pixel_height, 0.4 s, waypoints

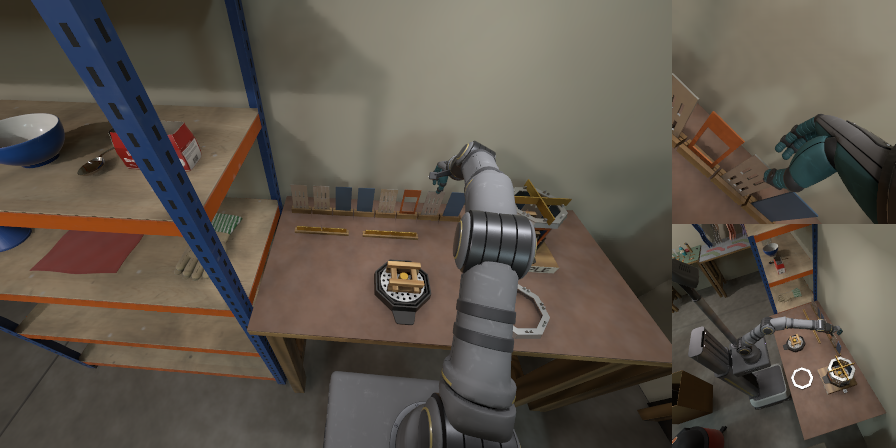R 310 528 644, 0 100 8, 7 -8 99, 25, tips 13 21 105, 18 58 105, 4 58 105. Base. Camera 668, 0 73 68, 100 0 0

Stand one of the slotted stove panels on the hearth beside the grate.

R436186135500500500497t500504500i500498500m500498500 B500500500
